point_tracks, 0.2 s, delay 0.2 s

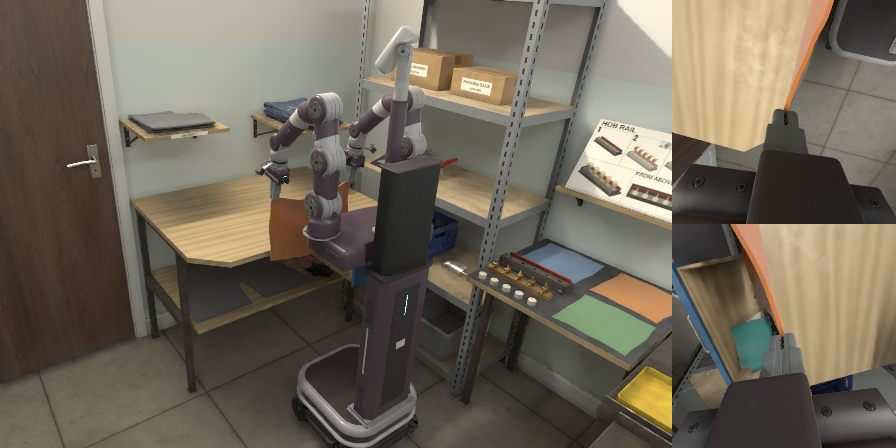R 56 -191 2047, -16 83 54, -60 -51 61, 3. L -232 -107 1834, -16 83 54, 60 52 -61, 2. Base. Camera 1744, 6 -90 -43
0: (353.3, 152.1, 1.982)
1: (349.9, 179.1, 2.040)
2: (346.6, 176.7, 2.053)
10: (276.9, 166.8, 1.769)
11: (275.4, 196.3, 1.827)
12: (272.3, 193.5, 1.841)
base: (0.000, 0.000, 0.000)

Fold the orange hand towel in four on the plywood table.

0: (343.9, 152.7, 2.035)
1: (340.9, 179.0, 2.093)
2: (338.1, 176.9, 2.105)
10: (267.2, 166.7, 1.820)
11: (266.0, 195.4, 1.878)
12: (263.4, 193.0, 1.890)
